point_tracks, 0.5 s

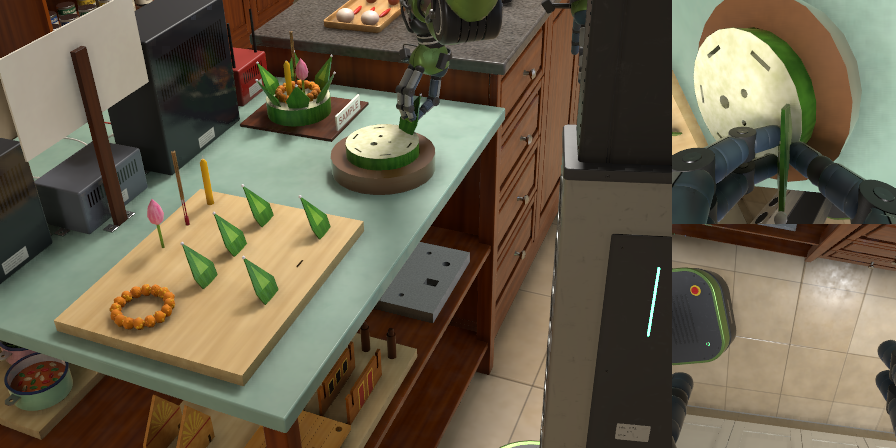R 490 -323 1726, 7 84 54, 20 -55 81, 126, tips 0 -75 146, 12 74 147, -12 74 147. L 159 -227 1788, -30 95 12, 75 16 64, 3, tips 0 10 144, 12 -10 147, -12 -9 147. Base. Camera 896, -7 -83 -55
0: (586.1, 2.1, 1.661)
1: (582.1, 75.8, 1.667)
2: (580.0, 46.9, 1.786)
3: (0.000, -0.075, 0.146)
4: (0.012, 0.074, 0.147)
5: (-0.012, 0.074, 0.147)
10: (430.3, 56.3, 1.773)
11: (415.7, 114.0, 1.795)
12: (408.1, 111.4, 1.780)
13: (0.000, 0.010, 0.144)
14: (0.012, -0.010, 0.147)
15: (-0.012, -0.009, 0.147)
base: (0.000, 0.000, 0.000)

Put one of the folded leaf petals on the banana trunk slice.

0: (586.2, 2.1, 1.661)
1: (582.2, 75.9, 1.667)
2: (580.1, 46.8, 1.786)
10: (430.4, 56.3, 1.773)
11: (417.2, 114.6, 1.798)
12: (406.7, 110.9, 1.778)
13: (0.000, 0.015, 0.145)
14: (0.012, -0.014, 0.147)
15: (-0.012, -0.014, 0.147)
